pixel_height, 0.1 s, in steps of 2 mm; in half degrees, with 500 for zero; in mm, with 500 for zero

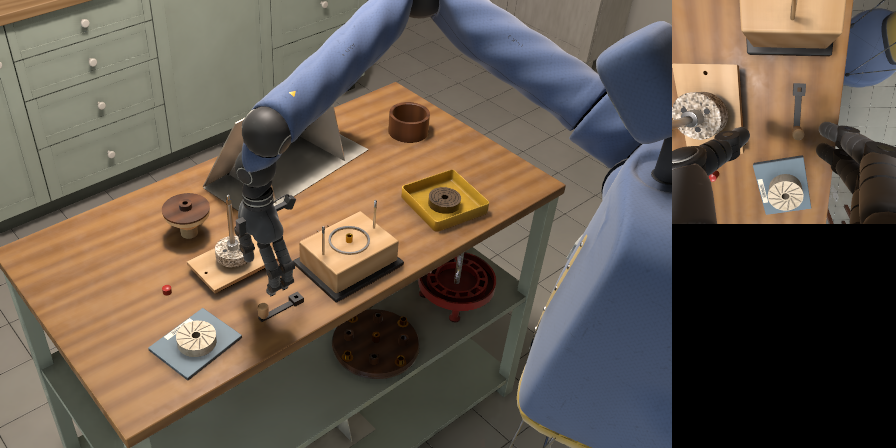R -136 1161 1229, 1 100 1, 59 0 -81, 89, tips 0 -57 176, 15 55 178, -15 55 178. Camera 2122, 1 64 76, 100 -1 0

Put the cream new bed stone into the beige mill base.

R236285476500498501501t500500500i500500500m500500500
